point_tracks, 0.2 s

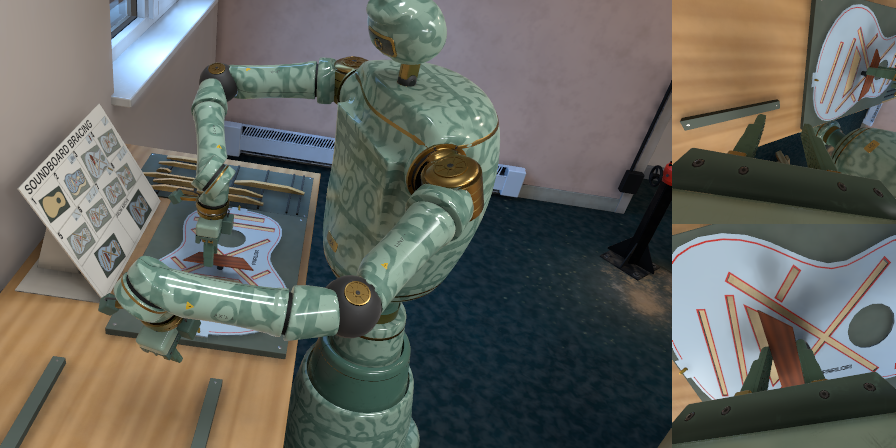R -283 70 1397, -15 80 59, 5 -59 81, 35. L -258 195 1043, 2 50 86, 33 -82 47, 50. Base. Camera 940, 15 -82 -55
0: (211.4, 211.2, 1.327)
1: (207.0, 261.9, 1.375)
2: (212.2, 246.6, 1.419)
10: (164.1, 311.8, 0.939)
11: (191.5, 320.3, 1.059)
12: (172.8, 358.0, 1.026)
base: (0.000, 0.000, 0.000)

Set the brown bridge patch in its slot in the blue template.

0: (208.5, 223.3, 1.320)
1: (205.7, 269.0, 1.381)
2: (207.7, 263.3, 1.397)
10: (164.3, 311.5, 0.940)
11: (191.7, 320.0, 1.060)
12: (173.0, 357.7, 1.027)
